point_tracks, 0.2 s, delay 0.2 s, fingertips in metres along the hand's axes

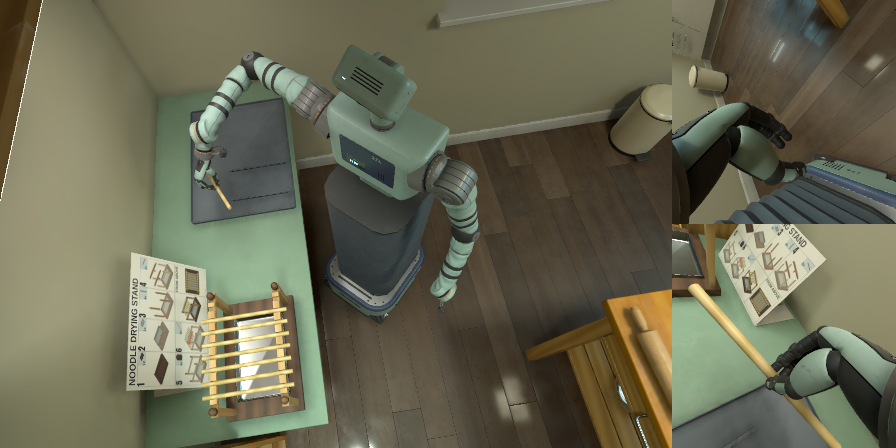R -425 -135 1485, 34 49 80, -73 68 -10, 6, tips 14 29 105, 18 49 107, 4 47 106. L 437 271 1766, -29 21 93, -93 18 -33, 30, tips 13 -18 104, 17 -61 105, 3 -60 105. Base. Camera 2300, -6 -41 -91
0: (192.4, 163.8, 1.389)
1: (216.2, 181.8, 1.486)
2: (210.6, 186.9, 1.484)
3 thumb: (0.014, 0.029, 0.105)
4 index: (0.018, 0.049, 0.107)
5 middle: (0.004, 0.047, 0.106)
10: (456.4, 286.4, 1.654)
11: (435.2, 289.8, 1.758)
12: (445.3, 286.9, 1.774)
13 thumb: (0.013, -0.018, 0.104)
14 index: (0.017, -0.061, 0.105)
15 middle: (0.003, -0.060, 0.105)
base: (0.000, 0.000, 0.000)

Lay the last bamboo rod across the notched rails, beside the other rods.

0: (194.3, 188.1, 1.314)
1: (218.8, 204.7, 1.414)
2: (215.2, 209.5, 1.410)
3 thumb: (0.015, 0.042, 0.101)
4 index: (0.018, 0.041, 0.104)
5 middle: (0.004, 0.042, 0.104)
10: (456.4, 286.5, 1.654)
11: (435.2, 289.8, 1.758)
12: (445.3, 287.0, 1.774)
